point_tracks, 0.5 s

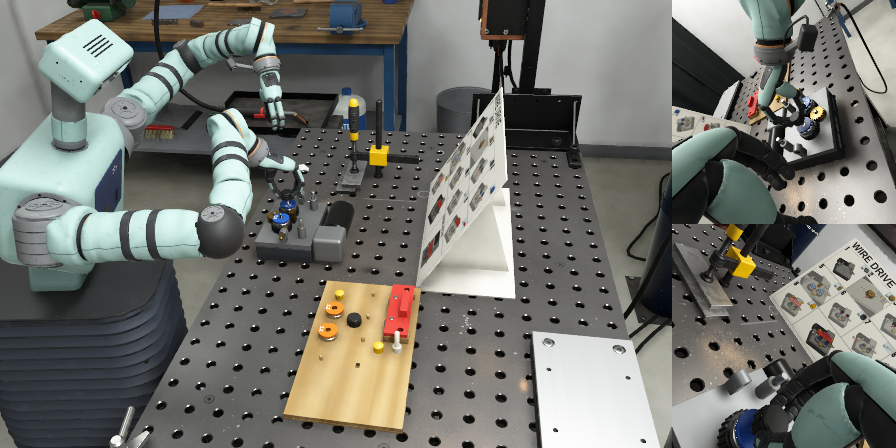R -109 -69 1390, 9 81 58, 98 -16 7, 18, tips 14 23 104, 17 55 105, 3 52 105. L -149 -243 1499, 5 83 55, -37 -50 79, 35, tips 13 -16 104, 18 -63 105, 3 -63 105. Camera 814, -5 -83 -55
0: (278.1, 143.9, 1.320)
1: (277.1, 193.0, 1.388)
2: (294.1, 190.4, 1.391)
3: (0.014, 0.023, 0.104)
4: (0.017, 0.055, 0.105)
5: (0.003, 0.052, 0.105)
10: (267.1, 72.6, 1.433)
11: (269.3, 117.0, 1.520)
12: (276.0, 125.5, 1.477)
13: (0.013, -0.016, 0.104)
14: (0.018, -0.063, 0.105)
15: (0.003, -0.063, 0.105)

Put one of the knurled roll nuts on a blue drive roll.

0: (278.3, 146.8, 1.324)
1: (280.8, 195.0, 1.393)
2: (290.9, 193.4, 1.395)
3: (0.013, 0.034, 0.101)
4: (0.017, 0.048, 0.103)
5: (0.004, 0.048, 0.103)
10: (267.1, 72.6, 1.433)
11: (269.4, 116.9, 1.521)
12: (276.1, 125.4, 1.478)
13: (0.013, -0.015, 0.104)
